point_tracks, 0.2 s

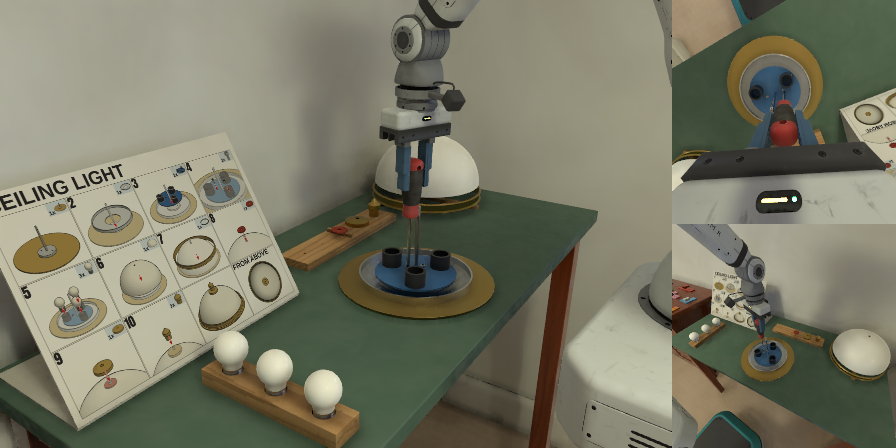R 126 -71 1003, 0 93 36, -82 21 -53, 31. Base. Camera 497, -1 -93 -37
0: (415.7, 106.3, 0.959)
1: (423.6, 177.0, 1.017)
2: (400.2, 182.2, 0.989)
base: (0.000, 0.000, 0.000)

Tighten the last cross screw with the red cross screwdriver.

0: (415.0, 106.3, 0.960)
1: (416.4, 176.3, 1.021)
2: (407.0, 182.9, 0.987)
